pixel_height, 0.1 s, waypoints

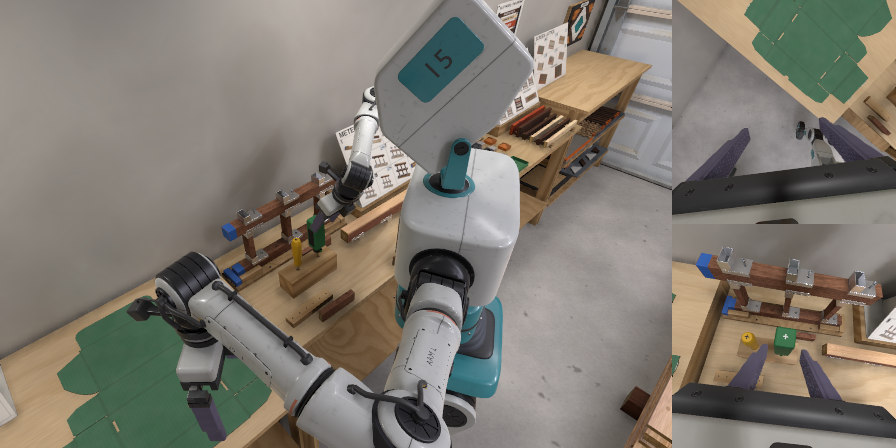R -42 784 941, -34 87 36, 72 0 69, 60. L -184 637 339, 0 100 0, -2 0 100, 128. Base. Camera 1020, 0 64 77, 100 1 0

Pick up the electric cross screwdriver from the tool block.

R315228188499501501499 L225389383 B500500500
